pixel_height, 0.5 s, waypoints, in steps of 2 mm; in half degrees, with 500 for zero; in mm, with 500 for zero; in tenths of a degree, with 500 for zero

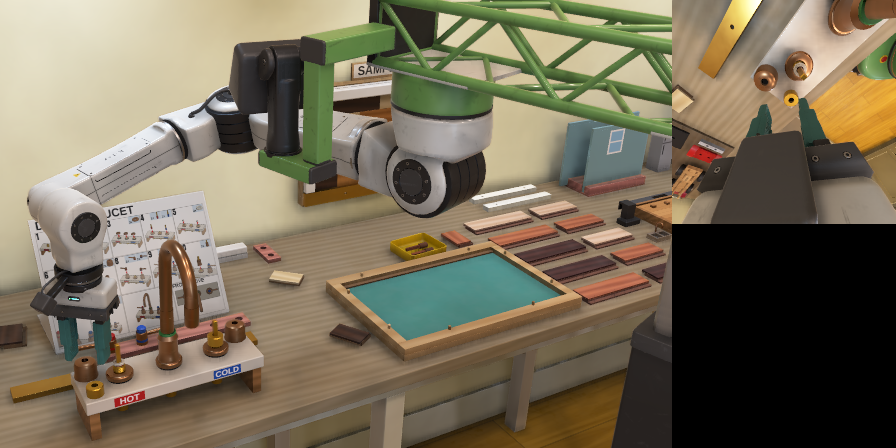R -360 733 1116, 0 100 0, 99 0 -14, 41. Base. Camera 1670, 1 41 91, 100 -3 0

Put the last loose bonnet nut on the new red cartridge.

R093372452500504500500
